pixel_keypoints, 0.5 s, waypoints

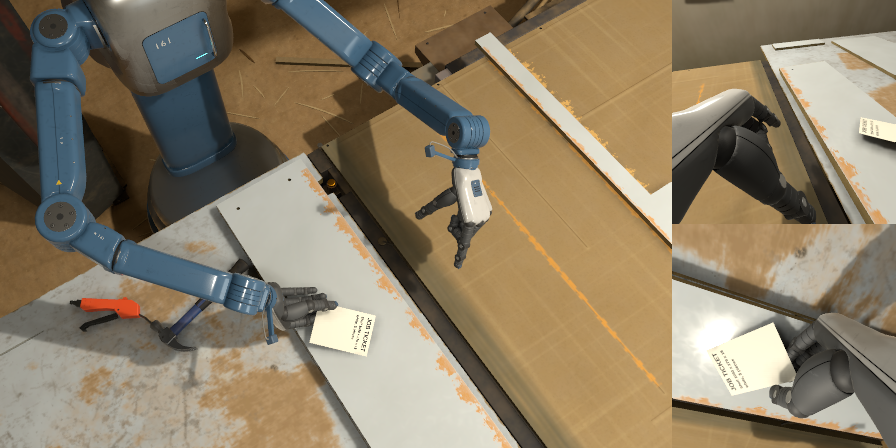R -22 213 1786, 91 -8 42, -34 44 83, 17, tips 22 47 176, 30 86 178, 5 85 178, -18 87 172, -39 90 155. L 262 35 1781, -42 65 63, -53 -74 41, 99, tips 22 15 175, 21 -148 176, 8 -62 106, -14 -57 94, -30 -55 85. Camera 1768, -5 -46 -89

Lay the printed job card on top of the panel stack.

R431617509478603507473613511t500500500i500500500m500501501r500500500l500500500 L628472500589495499615544501t500500500m500500500r500499500l500499500
